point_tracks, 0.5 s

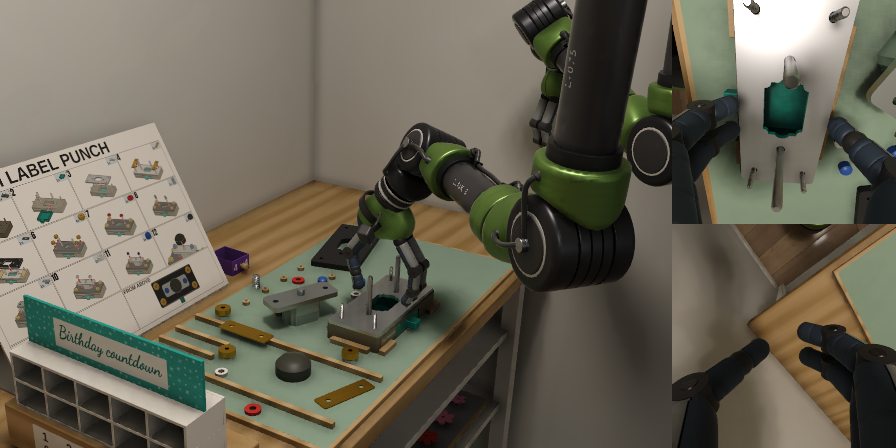R 404 -146 1509, -1 93 37, -88 17 -44, 23, tips 0 -21 146, 12 19 147, -12 20 147. L 74 97 1281, 0 93 36, -85 -19 49, 72, tips 0 45 145, 12 -44 147, -12 -44 147. Base. Camera 630, 2 -93 -37
0: (564.7, 77.1, 1.464)
1: (565.8, 141.1, 1.518)
2: (547.8, 144.0, 1.499)
3: (0.000, -0.021, 0.146)
4: (0.012, 0.019, 0.147)
5: (-0.012, 0.020, 0.147)
10: (385.0, 213.2, 1.237)
11: (357.0, 279.2, 1.303)
12: (409.7, 292.9, 1.258)
13: (0.000, 0.045, 0.145)
14: (0.012, -0.044, 0.147)
15: (-0.012, -0.044, 0.147)
base: (0.000, 0.000, 0.000)

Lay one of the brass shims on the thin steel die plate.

0: (566.8, 60.6, 1.453)
1: (567.9, 125.7, 1.508)
2: (549.7, 128.4, 1.489)
4: (0.012, 0.020, 0.147)
5: (-0.012, 0.019, 0.147)
10: (386.0, 195.6, 1.227)
11: (357.9, 263.0, 1.292)
12: (410.8, 276.2, 1.248)
14: (0.012, -0.044, 0.146)
15: (-0.012, -0.044, 0.146)
